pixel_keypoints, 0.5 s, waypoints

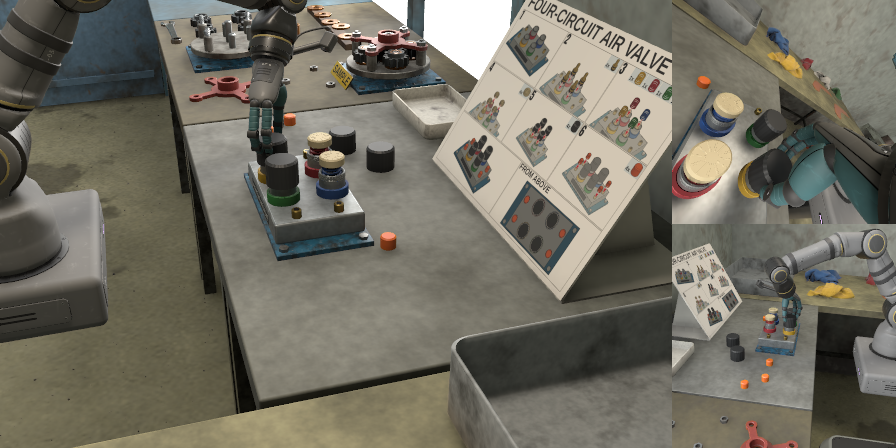R -96 -124 1165, 3 87 48, -30 47 -83, 43, tips 12 11 105, 20 66 106, 5 66 106. Base. Camera 562, -2 -87 -49

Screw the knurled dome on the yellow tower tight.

R430256499423362501447386498t500495500i500507500m500507500
